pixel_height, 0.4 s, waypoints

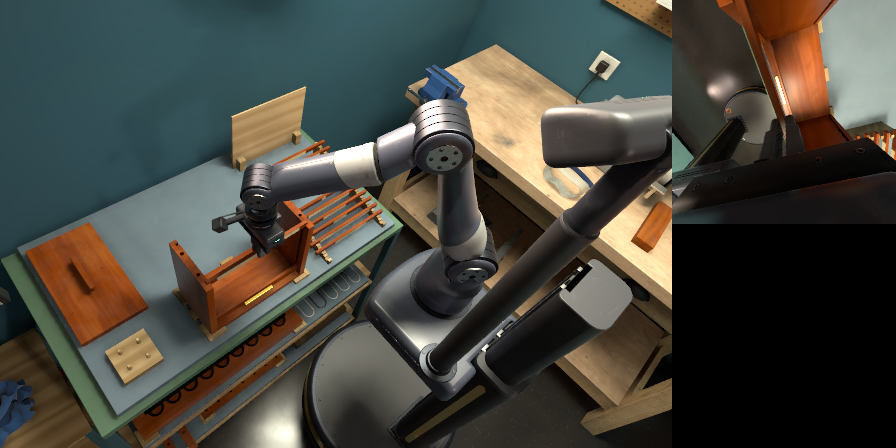R -24 879 559, 2 100 2, -67 0 75, 8. Base. Camera 1146, 14 79 59, 99 -17 0

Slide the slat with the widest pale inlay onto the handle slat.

R257274150499500501492 B500500500
